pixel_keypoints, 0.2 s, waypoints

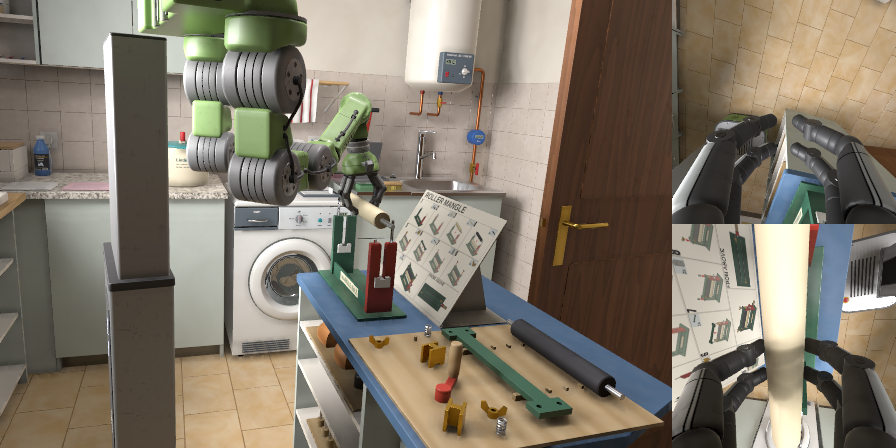R 74 -46 1413, 10 95 28, -95 18 -26, 37, tips 18 -25 145, 18 27 146, -18 27 146, -18 -26 145. L -257 -100 1783, -6 97 23, 85 -7 52, 16, tips 18 16 147, 18 -16 147, -18 -16 147, -18 16 147. Base. Camera 524, 6 -97 -23

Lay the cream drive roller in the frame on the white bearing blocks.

R522414502533477501519482503t500540477i500445462m500445462r500554464 L424401500428454499418455499t500500500i500500500m500500500r500500500 B500500500
